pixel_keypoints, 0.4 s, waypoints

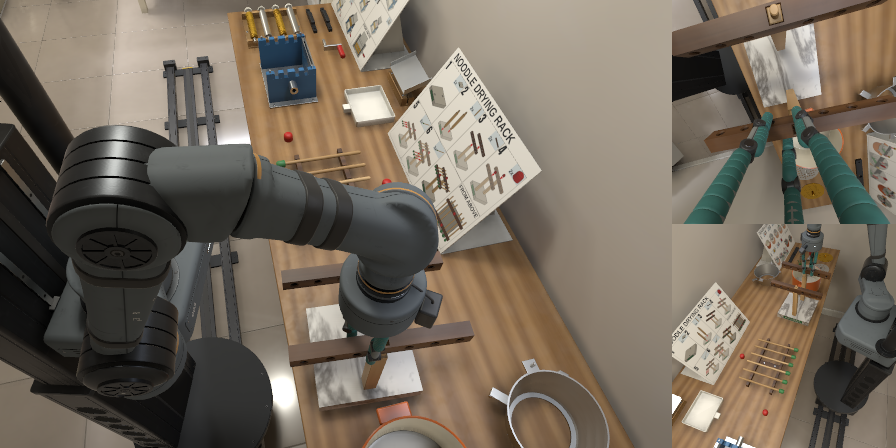R 49 175 666, -3 58 82, 78 -50 38, 36. Base. Camera 900, 3 -58 -82

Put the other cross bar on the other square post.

R539627514525681522535669502 B500500500
